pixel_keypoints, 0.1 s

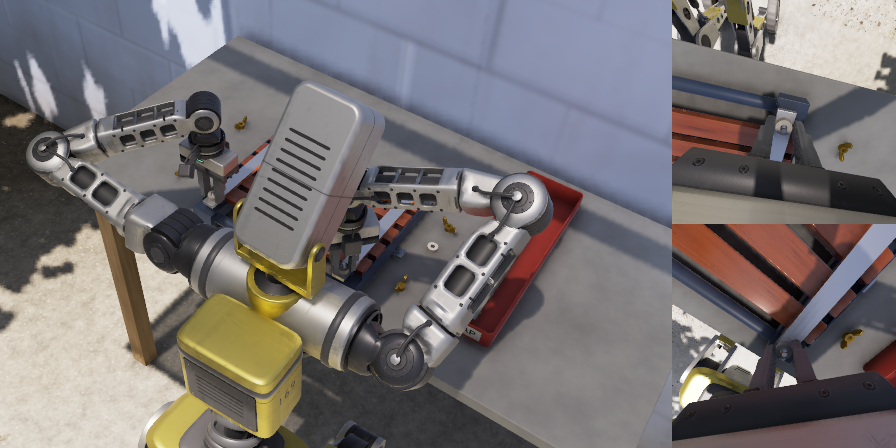R 14 77 1447, -4 68 73, 96 -17 22, 23. L -250 -63 1561, -4 68 73, -83 -44 36, 25. Base. Camera 1992, 4 -68 -73

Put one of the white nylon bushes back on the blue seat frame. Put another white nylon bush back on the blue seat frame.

R510494500492564499521556501 L372385500365443501388462498 B500500500
